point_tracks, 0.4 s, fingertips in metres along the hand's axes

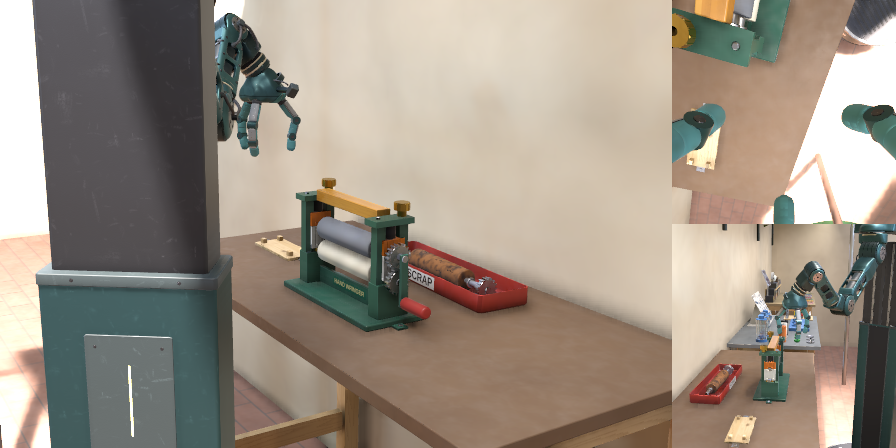R -153 -167 1801, 0 97 23, -96 6 -28, 100, tips 0 -58 153, 50 29 153, -50 29 153. Base. Camera 574, 1 -97 -24
0: (261.7, 86.9, 1.773)
1: (290.0, 143.1, 1.818)
2: (234.6, 145.2, 1.784)
3 thumb: (0.000, -0.058, 0.153)
4 index: (0.050, 0.029, 0.153)
5 middle: (-0.050, 0.029, 0.153)
base: (0.000, 0.000, 0.000)

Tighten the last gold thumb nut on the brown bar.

done
